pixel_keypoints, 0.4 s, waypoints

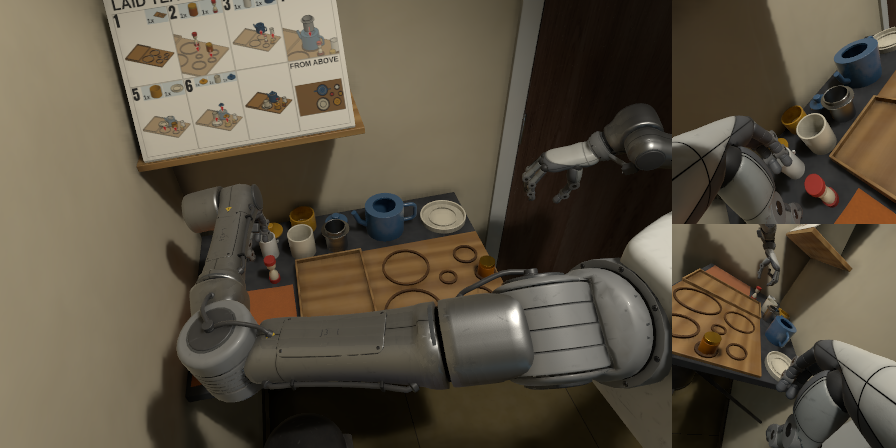R 491 -66 1094, -6 71 71, -96 -24 16, 40, tips 14 23 134, 25 79 135, 6 79 135, -11 79 131. L -184 52 1087, 11 73 67, -20 68 -71, 44, tips 14 -20 134, 26 -81 135, 6 -81 135, -11 -43 71. Base. Camera 1744, -11 -74 -67

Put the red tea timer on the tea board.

R727395500720462500692451501t500499500i500500500m500499500r500501500 L420486511t500500500m500500500r500500500 B500500500
